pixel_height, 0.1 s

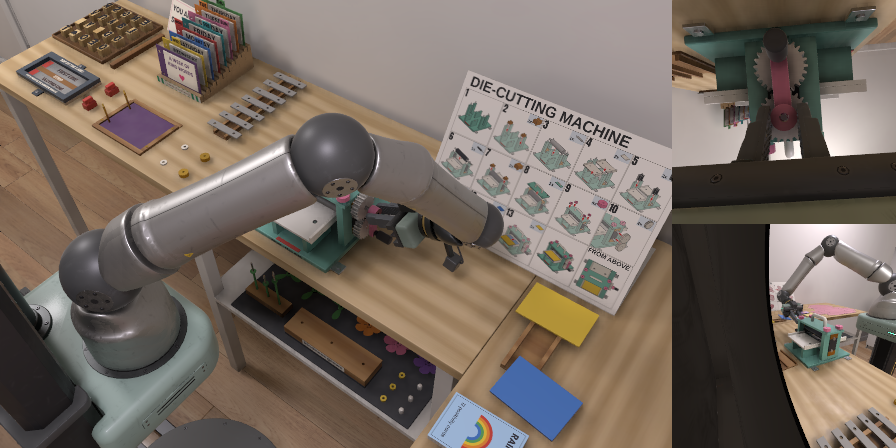R 36 878 814, -70 45 56, -62 0 -78, 23. Camera 981, -4 74 67, 100 5 0

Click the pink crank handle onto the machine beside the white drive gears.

R376212102500500500490
